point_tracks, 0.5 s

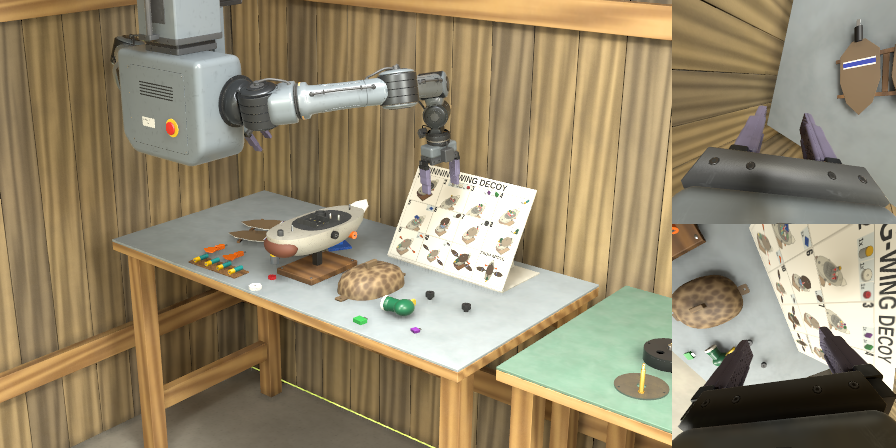R 295 -111 2882, 9 92 37, 81 -29 51, 94. L -243 -272 3364, 42 63 65, -50 76 -41, 48. Base. Camera 1941, -1 -94 -34
0: (437.5, 142.9, 2.838)
1: (424.3, 188.9, 2.853)
2: (454.9, 178.1, 2.912)
10: (243.8, 114.7, 3.285)
11: (255.6, 147.9, 3.349)
12: (266.7, 132.8, 3.378)
base: (0.000, 0.000, 0.000)

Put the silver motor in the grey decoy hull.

0: (430.9, 150.6, 2.842)
1: (414.2, 195.5, 2.851)
2: (445.1, 188.2, 2.913)
10: (247.7, 134.6, 3.234)
11: (256.8, 173.1, 3.245)
12: (270.7, 163.5, 3.289)
